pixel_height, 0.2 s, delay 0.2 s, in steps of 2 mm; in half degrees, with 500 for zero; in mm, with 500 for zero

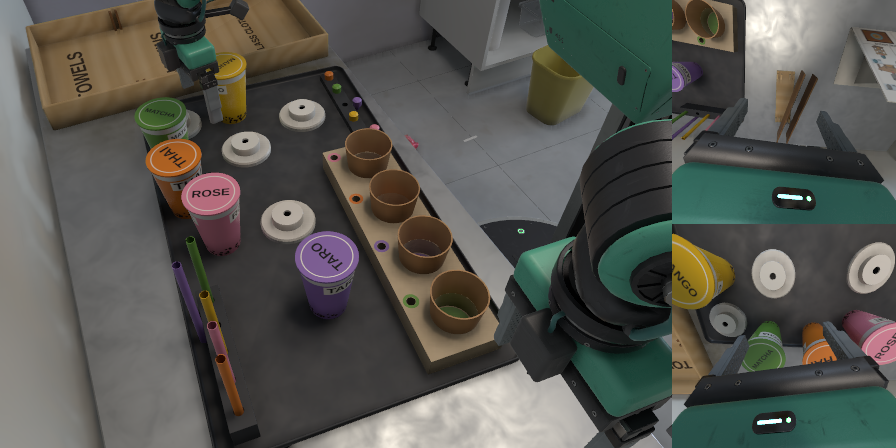R -235 595 792, 1 100 1, 55 0 -83, 106. L 161 419 186, 0 100 1, 35 0 -94, 99. Camera 1516, 0 76 65, 100 1 0

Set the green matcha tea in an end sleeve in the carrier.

R158098455500517501500 L546390548
